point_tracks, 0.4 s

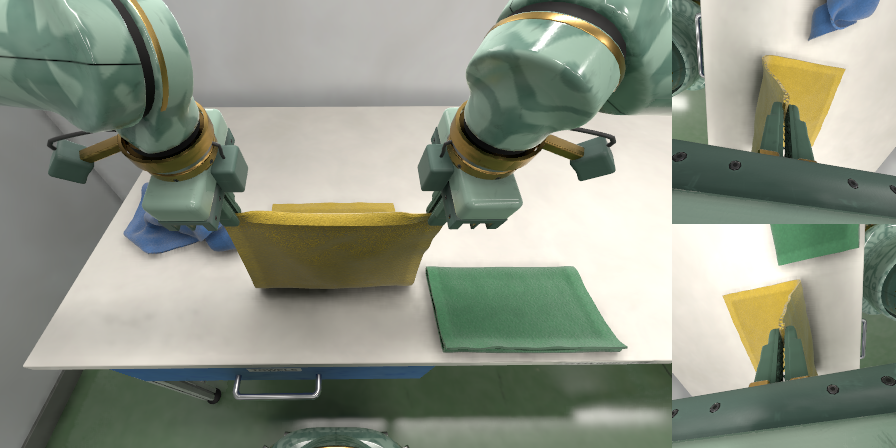R 129 -14 359, 0 42 91, 1 91 -42, 4. L -135 -13 359, 0 42 91, 0 -91 42, 4. Base. Head 0 52. Camera 1322, 0 -62 -79
0: (481.0, 150.1, 0.250)
1: (435.1, 203.8, 0.364)
2: (438.2, 220.6, 0.354)
10: (181.7, 151.9, 0.250)
11: (230.1, 204.6, 0.364)
12: (227.0, 221.5, 0.354)
base: (0.000, 0.000, 0.000)
head: (-0.001, 0.908)

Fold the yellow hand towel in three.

0: (471.9, 206.3, 0.266)
1: (432.6, 253.5, 0.373)
2: (435.6, 267.5, 0.362)
10: (191.5, 208.4, 0.266)
11: (233.0, 254.4, 0.373)
12: (230.0, 268.5, 0.362)
head: (-0.003, 0.908)
